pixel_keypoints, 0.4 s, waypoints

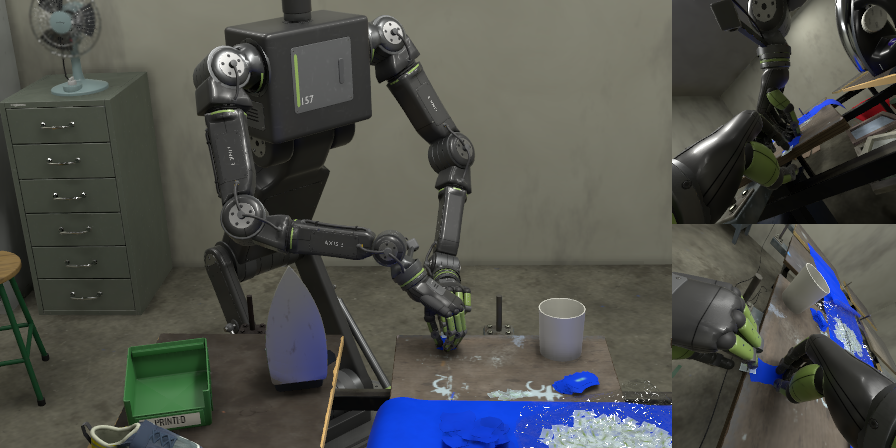R 218 235 1902, 4 96 29, 94 5 -32, 5, tips 15 37 124, 21 57 125, 4 56 125, -13 57 122, -28 59 109. L 228 223 1966, 3 88 -48, 5 48 88, 15, tips 15 -21 124, 16 -60 126, 6 -43 74, -10 -40 66, -21 -39 60. Camera 943, -6 -93 -37

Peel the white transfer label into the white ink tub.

R605593501598675502613678501t502496501i500500500m500499500l500500500 L604580499608662498609655501t500497500i501509499m500500500r500500500l501501500
